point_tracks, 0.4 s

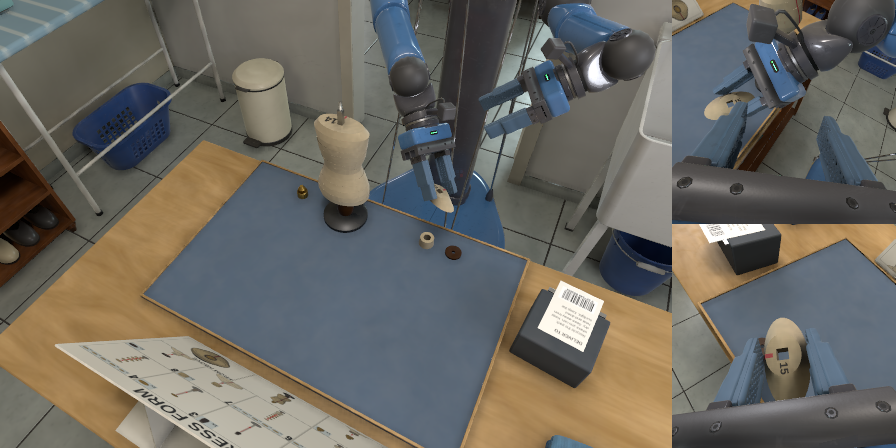R 197 -63 891, 26 96 3, -83 24 -50, 43. L 281 -198 851, -81 32 49, 7 -78 62, 70. Base. Camera 821, -5 -62 -78
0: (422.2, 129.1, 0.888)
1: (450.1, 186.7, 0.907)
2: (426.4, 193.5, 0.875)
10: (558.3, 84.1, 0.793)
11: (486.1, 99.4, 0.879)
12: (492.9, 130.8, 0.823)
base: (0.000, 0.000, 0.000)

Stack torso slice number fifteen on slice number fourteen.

0: (406.6, 90.0, 0.813)
1: (437.9, 152.4, 0.837)
2: (417.9, 159.0, 0.804)
10: (563.5, 86.1, 0.788)
11: (490.6, 101.5, 0.875)
12: (497.7, 133.2, 0.819)
